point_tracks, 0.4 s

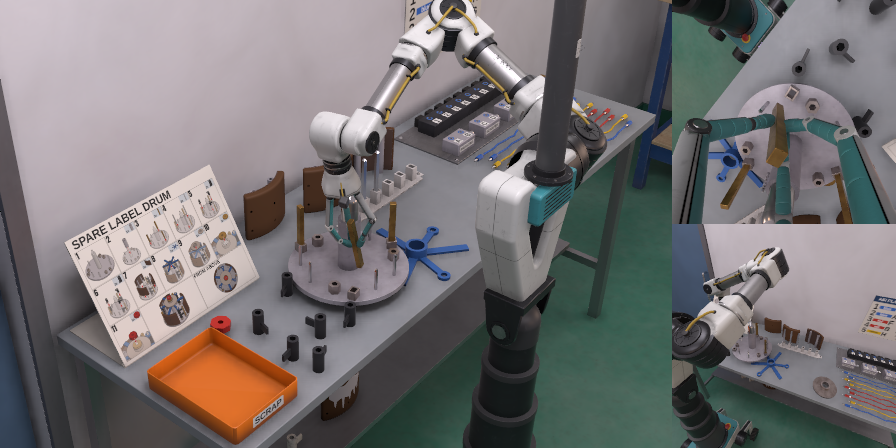R 35 40 2215, 15 78 61, -89 -15 42, 5, tips 0 -18 198, 2 1 200, -5 2 199. Base. Camera 1463, 1 -83 -56
0: (343.0, 197.8, 2.142)
1: (355.6, 241.6, 2.210)
2: (345.7, 239.8, 2.220)
3: (0.000, -0.018, 0.198)
4: (0.002, 0.001, 0.200)
5: (-0.005, 0.002, 0.199)
base: (0.000, 0.000, 0.000)

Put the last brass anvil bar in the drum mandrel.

0: (341.1, 217.6, 2.163)
1: (356.0, 261.3, 2.227)
2: (340.9, 258.1, 2.244)
3: (0.000, 0.000, 0.193)
4: (-0.023, -0.013, 0.186)
5: (0.018, -0.010, 0.187)
